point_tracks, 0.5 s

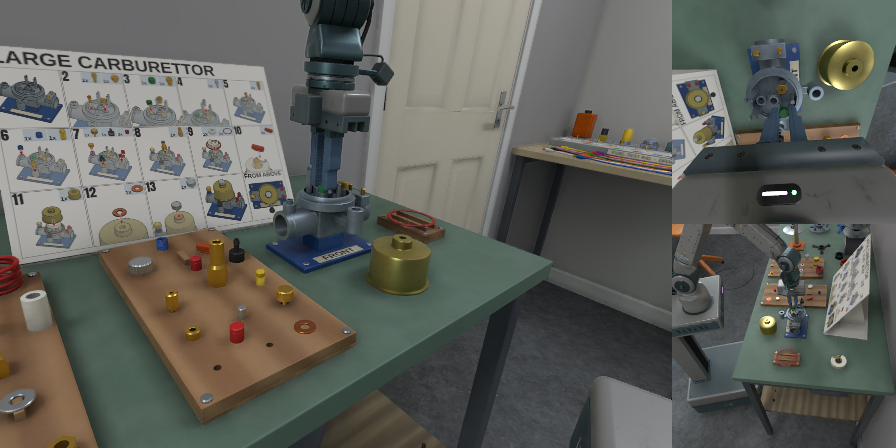R -17 -63 553, -8 93 36, 65 32 -69, 13. Camera 243, 7 -93 -36
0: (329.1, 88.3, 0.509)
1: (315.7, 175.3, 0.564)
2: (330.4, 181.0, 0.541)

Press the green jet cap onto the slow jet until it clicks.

0: (327.8, 103.5, 0.516)
1: (317.7, 189.3, 0.566)
2: (326.5, 193.0, 0.552)
